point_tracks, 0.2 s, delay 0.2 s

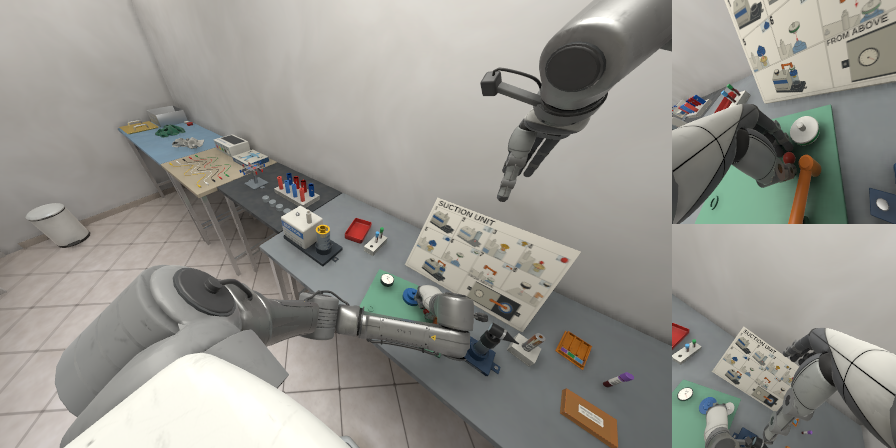R 324 -84 425, 0 76 65, 65 -49 58, 104, tips 9 -10 133, 25 112 135, 7 113 135, -11 113 131. L 305 293 757, 0 76 65, -1 65 -76, 19, tips 16 -34 135, 26 -69 136, 6 -68 135, -11 -43 71. Base. Camera 742, 0 -76 -65
0: (543.7, 109.5, 0.347)
1: (498.3, 192.0, 0.389)
2: (511.9, 167.1, 0.461)
3: (0.009, -0.010, 0.133)
4: (0.025, 0.112, 0.135)
5: (0.007, 0.113, 0.135)
6: (-0.011, 0.113, 0.131)
10: (435.7, 289.7, 0.679)
11: (427.1, 315.2, 0.742)
12: (423.6, 304.4, 0.772)
13: (0.016, -0.034, 0.135)
14: (0.026, -0.069, 0.136)
15: (0.006, -0.068, 0.135)
16: (-0.011, -0.043, 0.071)
base: (0.000, 0.000, 0.000)

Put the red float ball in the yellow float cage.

0: (543.3, 109.5, 0.348)
1: (498.1, 191.8, 0.390)
2: (511.8, 167.0, 0.461)
10: (435.4, 289.3, 0.681)
11: (426.0, 312.2, 0.752)
12: (424.3, 306.7, 0.767)
13: (0.016, -0.036, 0.134)
14: (0.026, -0.066, 0.135)
15: (0.006, -0.061, 0.135)
16: (-0.011, -0.044, 0.071)
